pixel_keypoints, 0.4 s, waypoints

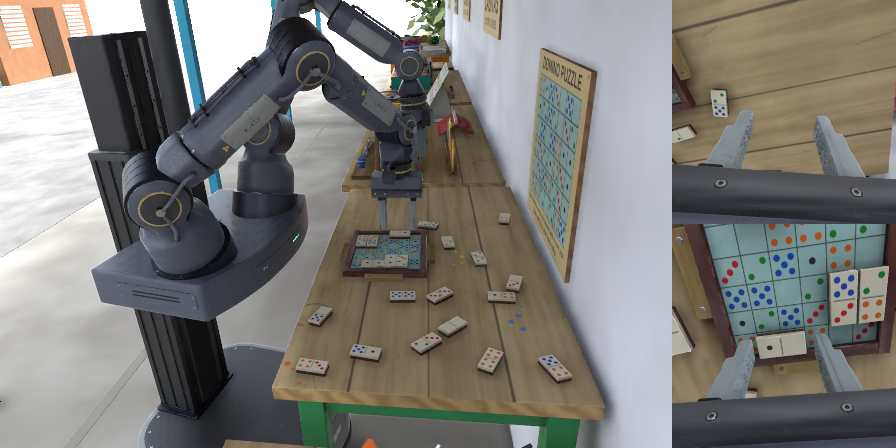R 143 -1 1129, 8 91 41, -97 -2 22, 53. L 210 -176 1250, 15 92 37, 46 -39 80, 54. Base. Camera 518, -8 -91 -41

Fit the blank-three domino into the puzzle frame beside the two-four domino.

R544436437562519423531507454 L589346451597412455589427453 B501501500
